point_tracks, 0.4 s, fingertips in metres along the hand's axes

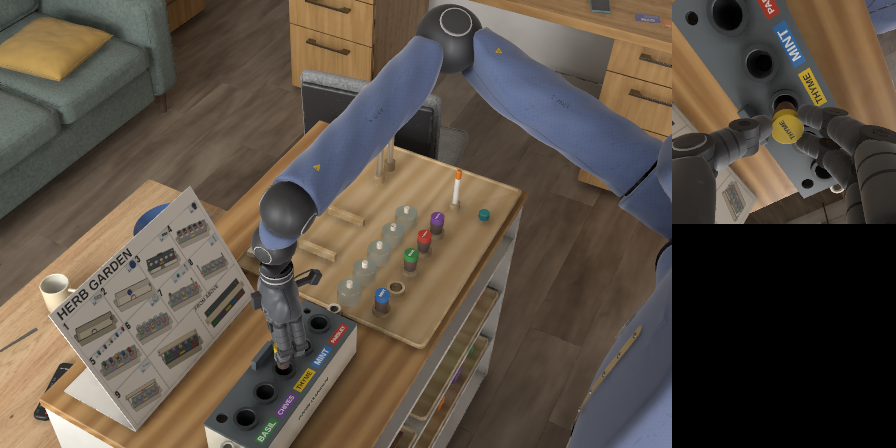R -102 223 1552, 0 73 68, 43 61 -66, 22, tips 0 -22 176, 15 22 178, -15 23 178. Base. Camera 1407, 0 -73 -68
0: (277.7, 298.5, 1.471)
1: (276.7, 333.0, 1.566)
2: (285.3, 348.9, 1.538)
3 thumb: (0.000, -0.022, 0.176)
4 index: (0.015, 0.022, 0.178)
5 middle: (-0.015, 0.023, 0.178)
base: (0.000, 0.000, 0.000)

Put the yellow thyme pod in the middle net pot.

0: (279.0, 309.6, 1.492)
1: (279.7, 345.4, 1.584)
2: (284.6, 356.0, 1.565)
3 thumb: (0.000, -0.013, 0.173)
4 index: (0.015, 0.014, 0.175)
5 middle: (-0.015, 0.017, 0.175)
